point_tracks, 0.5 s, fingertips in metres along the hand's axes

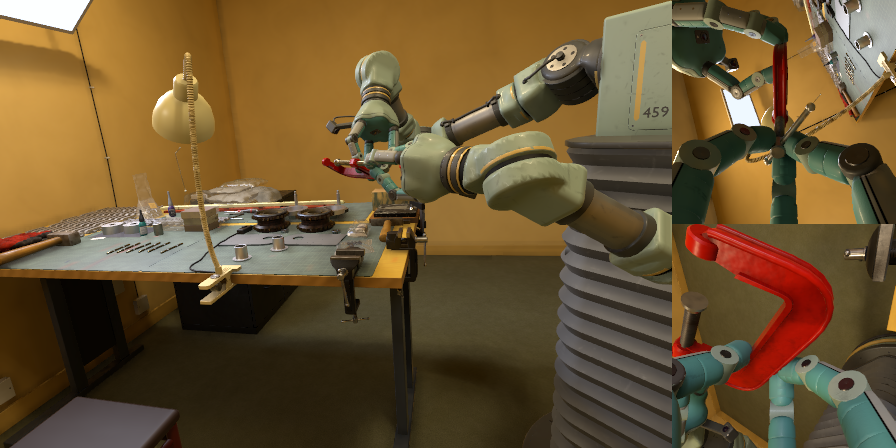R 70 -96 740, -7 94 -35, 74 28 61, 13, tips 0 -33 146, 4 1 146, -6 1 146. L 66 -92 622, -58 -15 80, 10 96 26, 5, tips 0 8 146, 14 -7 147, -7 -4 146. Camera 318, -8 -97 -24
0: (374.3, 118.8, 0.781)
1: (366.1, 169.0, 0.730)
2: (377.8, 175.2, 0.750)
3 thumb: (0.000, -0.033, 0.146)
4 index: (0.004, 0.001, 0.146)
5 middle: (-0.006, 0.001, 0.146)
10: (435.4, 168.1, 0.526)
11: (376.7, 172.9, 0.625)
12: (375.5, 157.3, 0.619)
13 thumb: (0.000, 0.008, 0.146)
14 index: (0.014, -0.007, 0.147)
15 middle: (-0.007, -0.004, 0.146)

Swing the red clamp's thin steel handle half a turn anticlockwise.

0: (374.6, 118.2, 0.781)
1: (362.6, 166.3, 0.723)
2: (381.2, 176.4, 0.755)
3 thumb: (0.000, -0.006, 0.135)
4 index: (-0.029, -0.016, 0.115)
5 middle: (0.028, -0.016, 0.114)
10: (435.9, 168.8, 0.527)
11: (379.8, 170.4, 0.628)
12: (373.6, 161.3, 0.618)
13 thumb: (0.000, 0.000, 0.142)
14 index: (-0.001, 0.000, 0.139)
15 middle: (0.006, 0.000, 0.139)
